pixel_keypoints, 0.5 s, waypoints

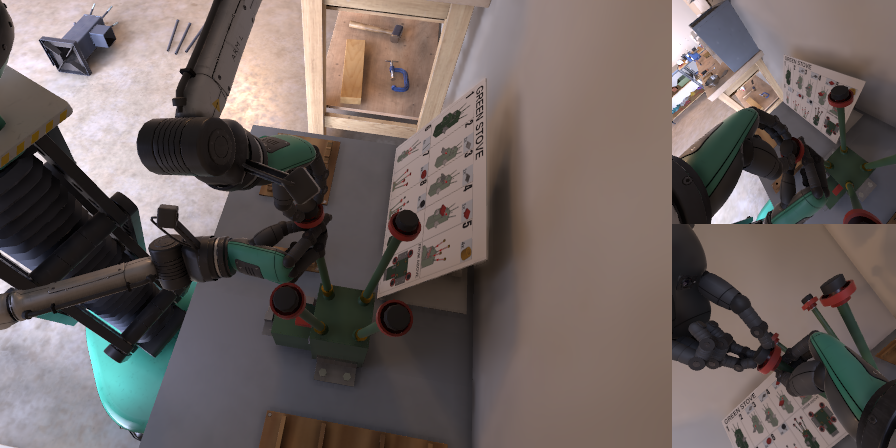R -23 -1 622, 76 -55 35, 65 57 -51, 0, tips 17 46 122, 26 53 127, 5 42 119, -10 43 56, -22 42 51. L -42 -25 568, 12 59 80, -48 74 -47, 21, tips 15 -32 124, 24 -68 126, 6 -68 126, -10 -40 65, -21 -39 58. Base. Camera 883, 2 -49 -87

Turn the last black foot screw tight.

R415574502478495503488510500t504533479i491474488m500494495r500501499l500500500 L443367502457477511472461489t504464481i497527490m499524489r500500494l500500495 B500500500
